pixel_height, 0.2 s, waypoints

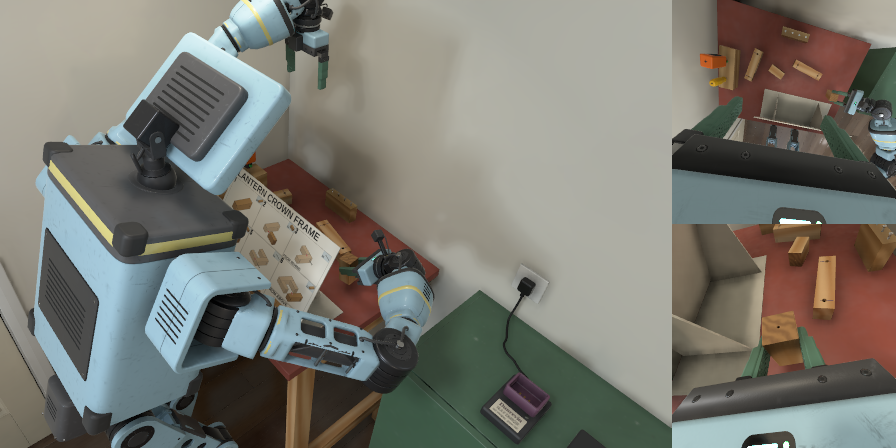R 118 986 984, -61 58 54, 66 -1 75, 37. L -31 554 1226, 3 100 2, 68 0 -74, 110. Base. Camera 1072, 5 65 76, 100 -8 0

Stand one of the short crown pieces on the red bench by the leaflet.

R351269077505511506490 L305074518
